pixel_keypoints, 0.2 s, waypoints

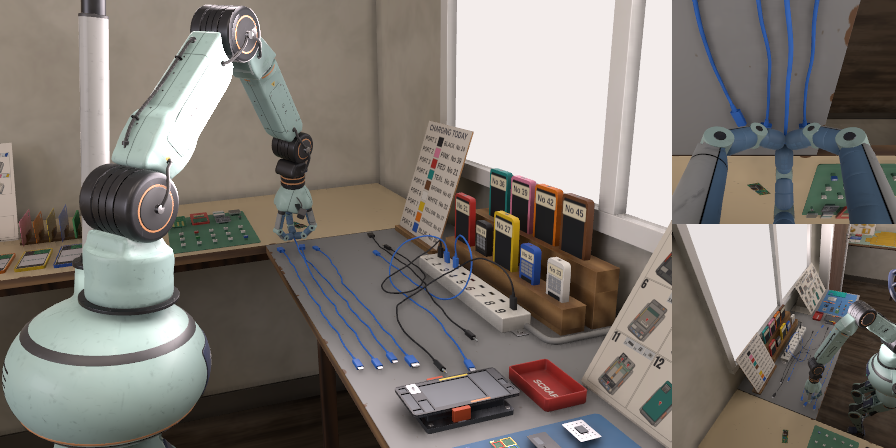R -108 35 1557, -2 88 48, -97 -13 19, 2, tips 0 -8 132, 7 6 133, -8 5 129. Base. Camera 515, -4 -96 -29

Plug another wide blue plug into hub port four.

R456454499459518500454517499t500504498i495496497m499501501 B500500500
